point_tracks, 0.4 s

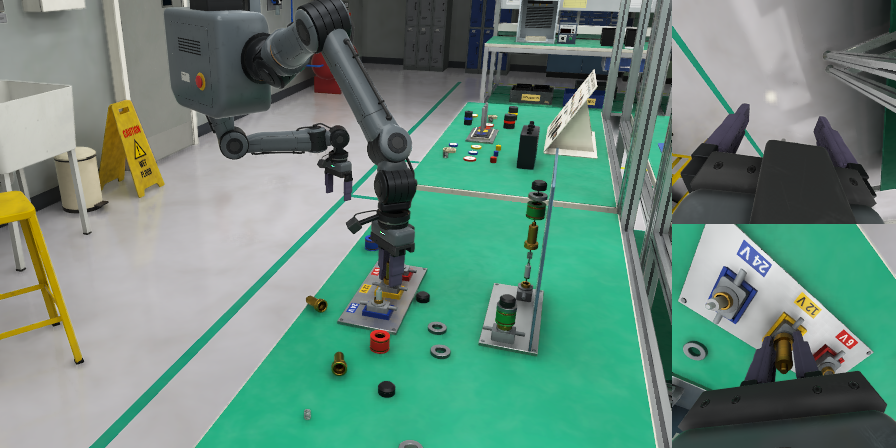R 117 113 1335, -1 92 39, -49 -34 80, 27. L 8 -111 2239, 0 92 39, 62 31 -72, 94. Base. Camera 1468, 0 -92 -39
0: (391.9, 224.3, 1.289)
1: (395.7, 280.2, 1.316)
2: (383.4, 271.3, 1.354)
10: (337.5, 160.3, 2.193)
11: (347.3, 196.6, 2.198)
12: (327.7, 188.1, 2.280)
base: (0.000, 0.000, 0.000)

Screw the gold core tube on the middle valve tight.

0: (391.9, 224.3, 1.289)
1: (390.6, 277.8, 1.326)
2: (388.4, 273.5, 1.345)
10: (337.5, 160.3, 2.193)
11: (347.4, 196.6, 2.198)
12: (327.7, 188.1, 2.280)
